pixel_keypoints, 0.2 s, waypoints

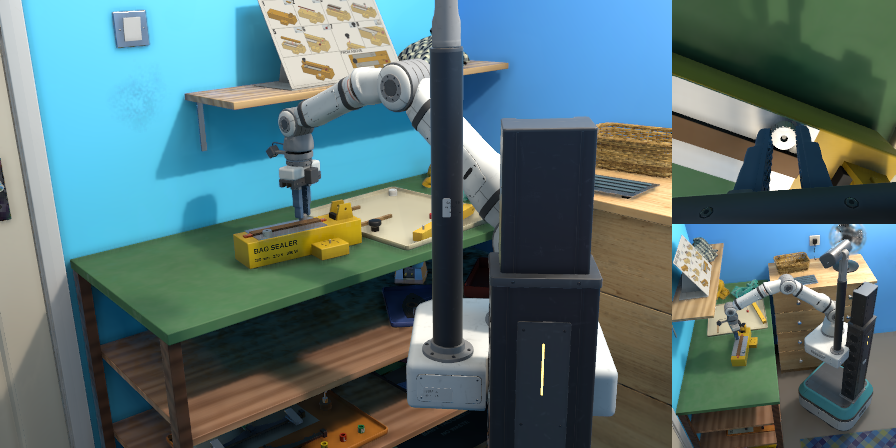R -83 -31 1886, 5 95 30, 55 -27 79, 19. Base. Camera 624, -5 -95 -30

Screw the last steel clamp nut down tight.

R463410500460484496471475503
